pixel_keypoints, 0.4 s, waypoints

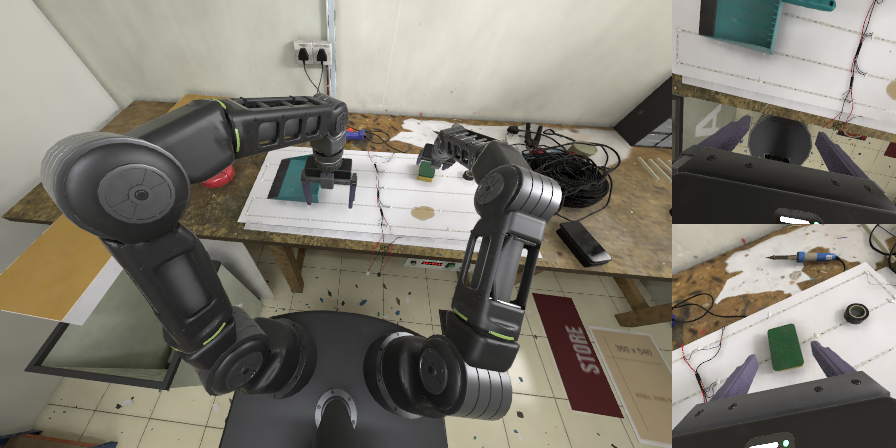R 385 -243 905, 19 0 98, 94 27 -19, 90. L -18 -66 655, 0 56 83, 99 9 -6, 110. Camera 1522, 0 -55 -83

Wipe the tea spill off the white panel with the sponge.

R596409563577416554603424556 L492419501
